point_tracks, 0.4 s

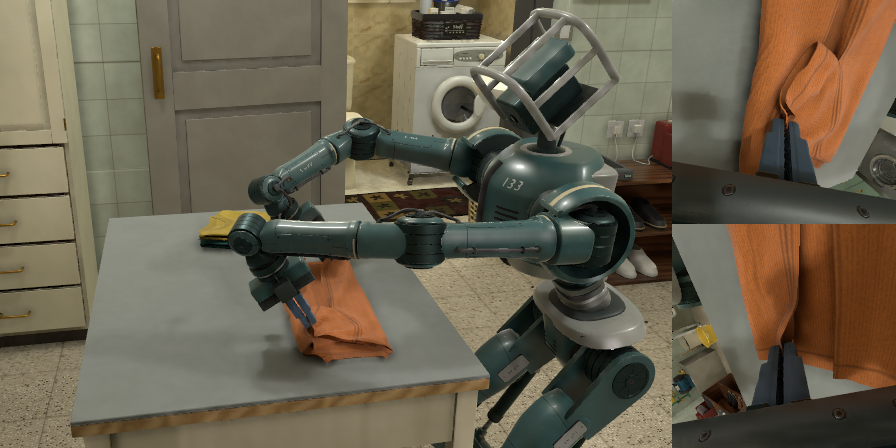R -28 70 1700, 60 69 41, -77 63 6, 3. L -53 178 1399, 49 77 42, 85 -53 -1, 3. Base. Camera 709, 1 -93 -36
0: (290.1, 217.3, 1.651)
1: (326.6, 250.6, 1.700)
2: (318.9, 256.9, 1.701)
10: (273.5, 270.6, 1.349)
11: (312.0, 314.5, 1.399)
12: (301.6, 321.0, 1.399)
base: (0.000, 0.000, 0.000)

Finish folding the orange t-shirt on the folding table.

0: (289.6, 217.3, 1.651)
1: (328.7, 248.5, 1.699)
2: (315.9, 258.9, 1.702)
10: (274.0, 270.7, 1.350)
11: (316.6, 311.9, 1.400)
12: (298.6, 323.3, 1.400)
